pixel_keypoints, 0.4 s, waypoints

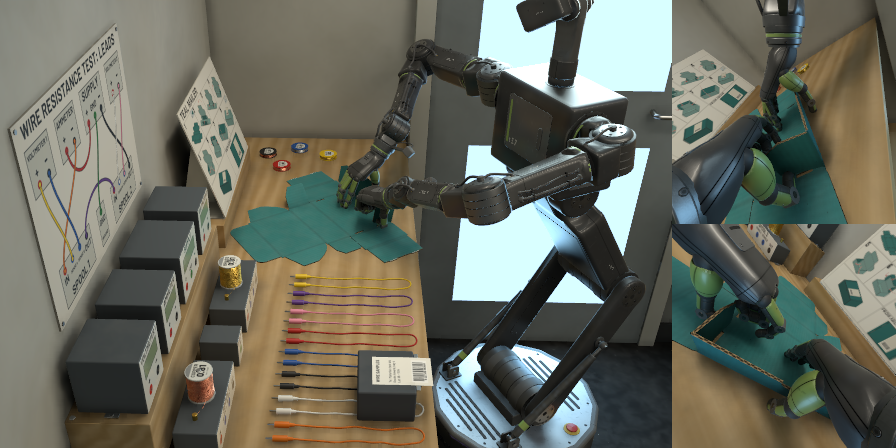R 76 -69 2080, -3 86 51, -88 22 -42, 76, tips 15 15 126, 21 104 125, 5 107 126, -12 107 122, -27 101 104. L 95 -19 1991, -19 68 71, 58 66 -48, 29, tips 16 -17 107, 16 -77 108, 6 -44 74, -9 -41 66, -21 -39 59. Base. Camera 1051, 0 -85 -53

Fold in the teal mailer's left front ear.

R527407502541458503510469501t499494500i500502499m500500500r499500501l500500500 L544435512541492511531471514t500500500i500501500m500500500r500500500l500500500
